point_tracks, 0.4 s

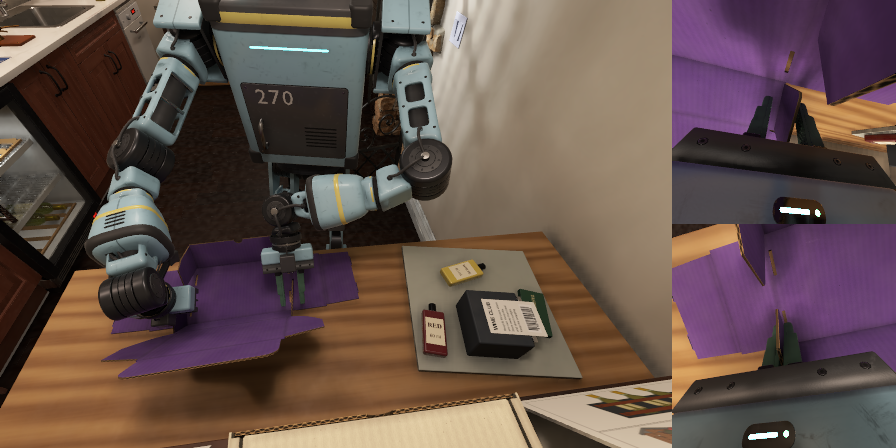R -343 190 677, -8 38 92, 99 -10 12, 2. L -100 172 689, 8 98 16, 99 -10 14, 32. Base. Camera 1495, 2 -67 -74
0: (158.2, 299.7, 0.566)
1: (177.8, 307.9, 0.675)
2: (188.2, 306.6, 0.678)
10: (285.8, 247.0, 0.669)
11: (302.9, 296.1, 0.692)
12: (280.0, 299.3, 0.685)
base: (0.000, 0.000, 0.000)

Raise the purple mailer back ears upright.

0: (158.2, 299.6, 0.566)
1: (178.6, 308.3, 0.676)
2: (187.9, 307.1, 0.678)
10: (283.3, 229.2, 0.670)
11: (301.0, 279.2, 0.689)
12: (278.1, 282.5, 0.682)
